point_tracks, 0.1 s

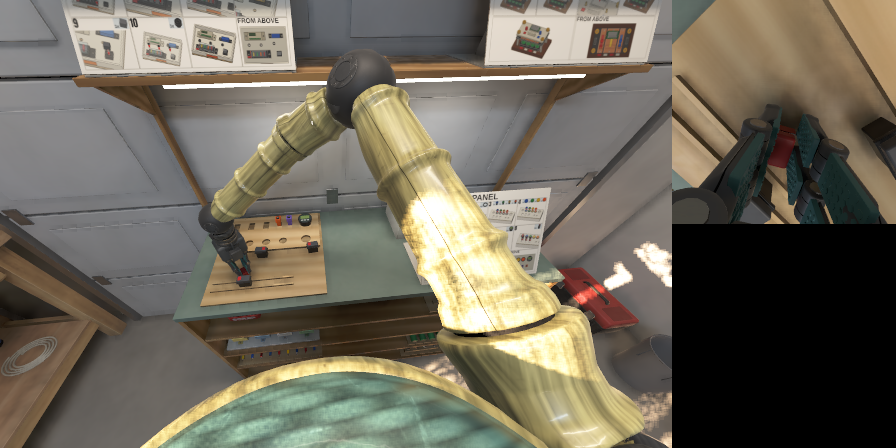R -325 150 771, 0 72 69, 75 -46 48, 17. Base. Head -10 44. Camera 1520, 0 -72 -69
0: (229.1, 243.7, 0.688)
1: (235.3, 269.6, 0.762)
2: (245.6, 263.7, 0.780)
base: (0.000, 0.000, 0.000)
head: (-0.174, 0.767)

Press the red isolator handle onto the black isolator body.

0: (228.7, 243.3, 0.685)
1: (236.3, 268.6, 0.762)
2: (244.1, 264.1, 0.775)
